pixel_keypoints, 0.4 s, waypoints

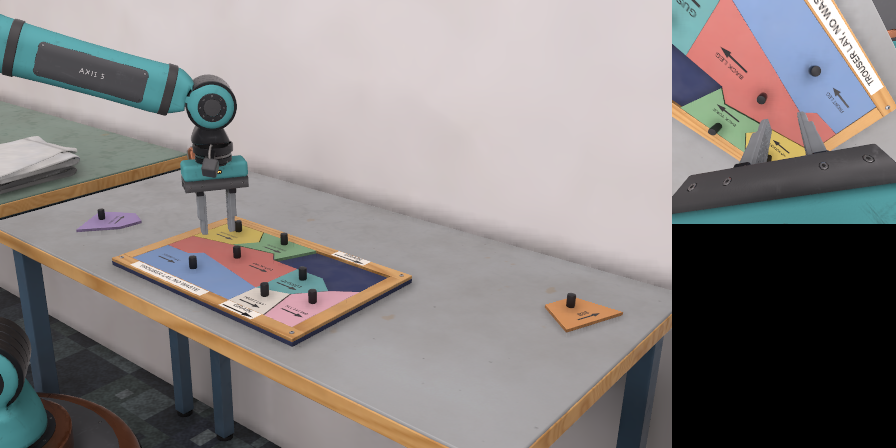R -212 2 1447, 1 94 35, -95 11 -28, 38. Camera 586, 0 -93 -36

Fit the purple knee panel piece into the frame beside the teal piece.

R311382566331470565302474565
